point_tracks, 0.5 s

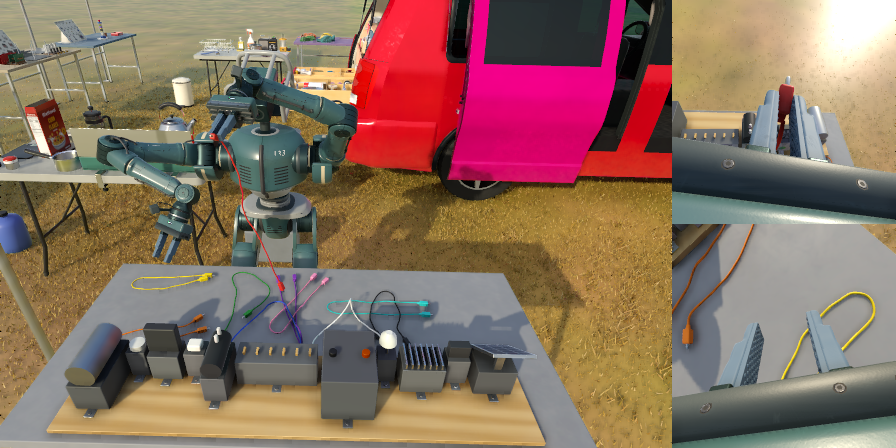R -543 101 1271, -36 93 -7, -85 -29 44, 42. L -276 -209 947, -22 77 -59, -97 -14 18, 12. Base. Camera 894, 2 -85 -52
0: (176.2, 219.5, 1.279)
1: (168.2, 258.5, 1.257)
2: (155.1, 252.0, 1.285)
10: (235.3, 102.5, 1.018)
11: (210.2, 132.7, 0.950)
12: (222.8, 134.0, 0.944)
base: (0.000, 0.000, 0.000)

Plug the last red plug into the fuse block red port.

10: (190.4, 103.1, 1.023)
11: (162.1, 132.8, 0.955)
12: (169.4, 133.8, 0.951)
